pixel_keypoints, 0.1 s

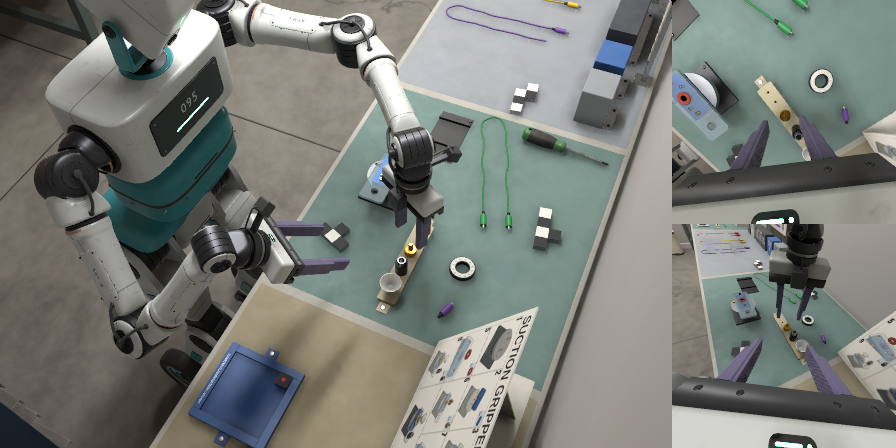R -14 42 1276, 70 1 71, 52 68 -52, 80. L 152 15 1388, 8 56 82, 57 65 -50, 56. Base. Camera 1243, -6 -57 -82

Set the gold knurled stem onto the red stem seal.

R443534500478505500506561500 L575460501586531501562495501 B500500500
